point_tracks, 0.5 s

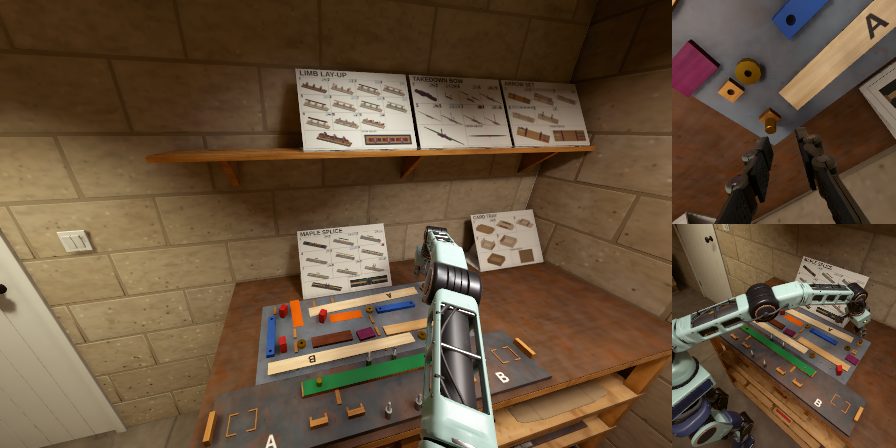R 380 227 985, 13 66 74, -96 -11 26, 31. Base. Camera 691, 0 -92 -39
0: (426.1, 260.0, 0.896)
1: (427.5, 275.7, 0.978)
2: (415.3, 273.8, 0.991)
base: (0.000, 0.000, 0.000)

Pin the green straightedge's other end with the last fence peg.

0: (427.8, 258.8, 0.906)
1: (429.1, 274.0, 0.990)
2: (417.0, 272.1, 1.003)
